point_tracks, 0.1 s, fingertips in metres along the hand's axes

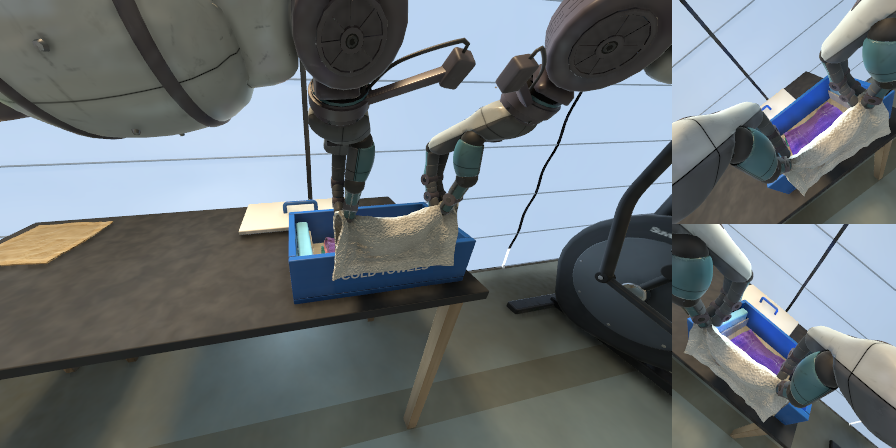R 195 -38 408, 1 88 48, -35 -44 82, 0, tips 22 51 152, 29 71 155, 6 69 153. L 22 -25 379, 0 88 48, 5 47 -88, 0, tips 21 -51 152, 27 -69 154, 5 -67 153. Base. Head -11 29. Camera 407, 0 -88 -48
0: (459.0, 131.3, 0.351)
1: (446.4, 204.1, 0.400)
2: (438.2, 200.1, 0.416)
3 thumb: (0.022, 0.051, 0.152)
4 index: (0.029, 0.071, 0.155)
5 middle: (0.006, 0.069, 0.153)
10: (350.1, 132.1, 0.322)
11: (348.5, 210.8, 0.370)
12: (347.3, 205.9, 0.387)
13 thumb: (0.021, -0.051, 0.152)
14 index: (0.027, -0.069, 0.154)
15 middle: (0.005, -0.067, 0.153)
base: (0.000, 0.000, 0.000)
head: (-0.200, 0.499)

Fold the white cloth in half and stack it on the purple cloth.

0: (458.8, 131.3, 0.351)
1: (446.2, 204.1, 0.400)
2: (438.0, 200.1, 0.416)
3 thumb: (0.025, 0.078, 0.140)
4 index: (0.029, 0.049, 0.145)
5 middle: (0.007, 0.061, 0.149)
10: (349.8, 132.2, 0.322)
11: (348.3, 210.9, 0.370)
12: (347.1, 205.9, 0.387)
13 thumb: (0.025, -0.079, 0.139)
14 index: (0.029, -0.048, 0.145)
15 middle: (0.006, -0.058, 0.149)
base: (-0.001, -0.005, 0.000)
head: (-0.201, 0.499)
